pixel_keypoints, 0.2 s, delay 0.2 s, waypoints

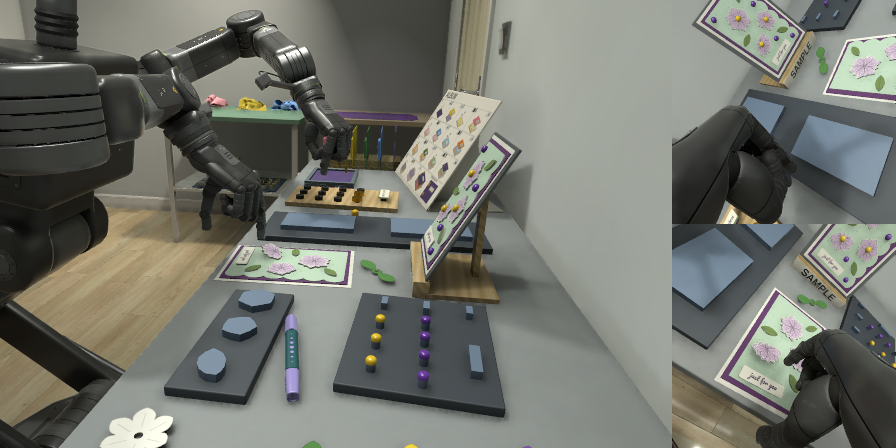R -167 5 797, -12 94 33, 99 14 -4, 52, tips 15 1 124, 15 92 127, 6 43 74, -10 40 66, -21 39 59. L -22 -111 980, -3 95 32, -74 -23 63, 0, tips 21 -44 80, 18 -46 124, 7 -44 75, -10 -40 66, -22 -39 60. Base. Camera 325, 3 -95 -32

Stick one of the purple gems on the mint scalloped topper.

R438399431416510433448516435t501517482i501487483m500499499r500500500l500500500 L489327500t500499500i500498501m500500500r501500500l500500500 B500501500
